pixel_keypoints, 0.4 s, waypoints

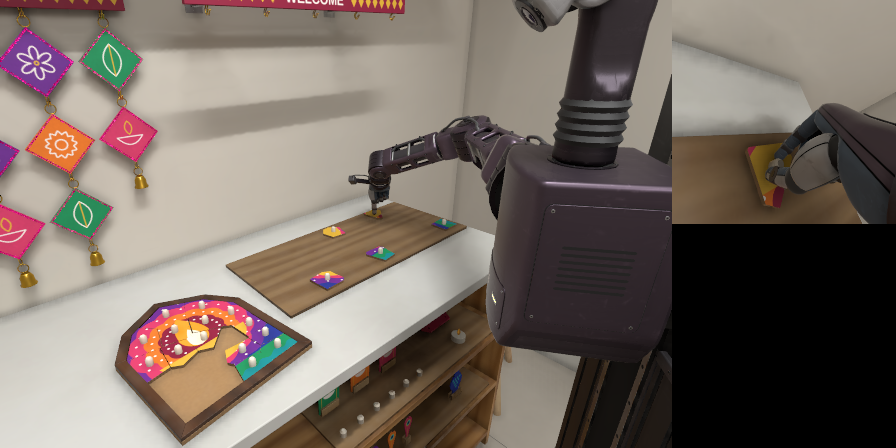R 120 -46 1245, 3 90 44, 7 -45 89, 3, tips 13 27 105, 13 49 105, 6 36 61, -8 34 55, -18 33 49. Base. Camera 1255, -3 -91 -40

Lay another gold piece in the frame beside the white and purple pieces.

R538408490537466494537462488t500503499i500498500m500500498r500501499l500500499 B500500500
